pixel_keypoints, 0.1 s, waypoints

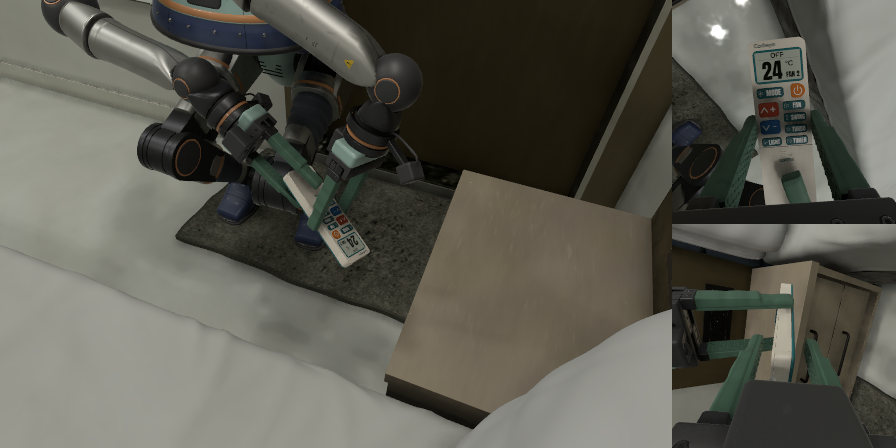R -47 -51 777, 71 71 4, -53 49 69, 42. L -10 -14 770, -35 69 63, -64 32 -70, 51. Camera 691, 2 -70 -71

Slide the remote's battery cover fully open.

R420375500486446504467474499 L524392499479495504505476495
